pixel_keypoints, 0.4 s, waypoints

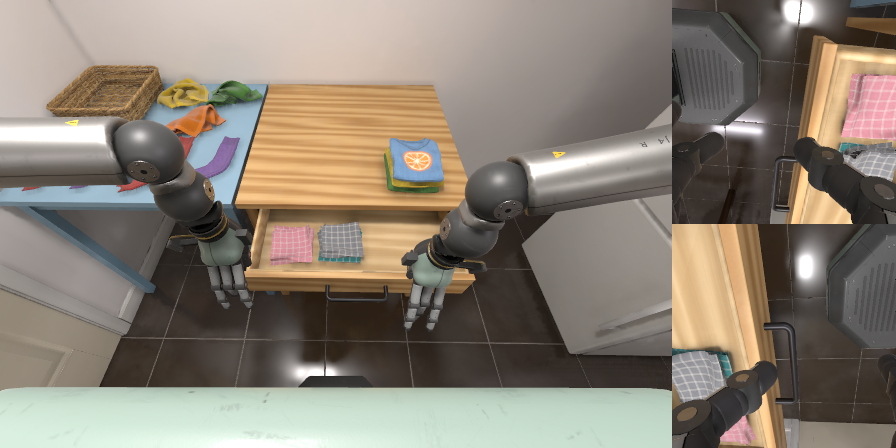R 168 124 606, -11 48 87, -2 87 -49, 70, tips 0 -14 145, 23 98 133, 0 74 146, -23 97 133. L -195 94 586, 10 58 81, 0 -81 59, 49, tips 0 16 145, 23 -77 145, 0 -51 146, -23 -77 145. Base. Head 0 54. Camera 1440, 0 -58 -81

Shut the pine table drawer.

R584574515561570507564619529t500508500i500505496m500492501r500505496 L384518501412541504405588498t500500501i500500500m500500500r500500500 E500500
